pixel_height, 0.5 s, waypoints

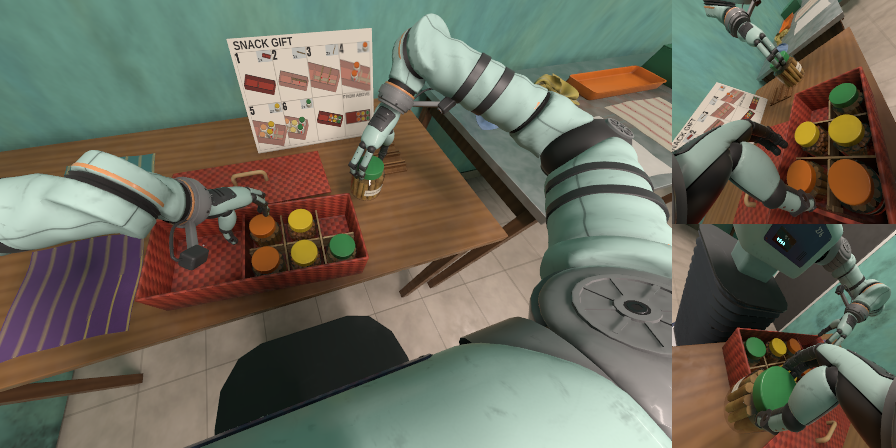R 86 340 344, 1 100 0, -70 0 -71, 51, tips 14 8 105, 18 71 105, 3 71 105. L -146 364 211, 0 100 1, -56 1 -83, 62, tips 13 -2 105, 18 -76 106, 3 -76 105. Base. Head -17 52. Camera 541, 4 86 51, 100 -4 0

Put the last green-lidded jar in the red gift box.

R346178196500480500485t500518498i499488499m500493499 L201226181500506500499t500500500i500500500m500500500 B500500500
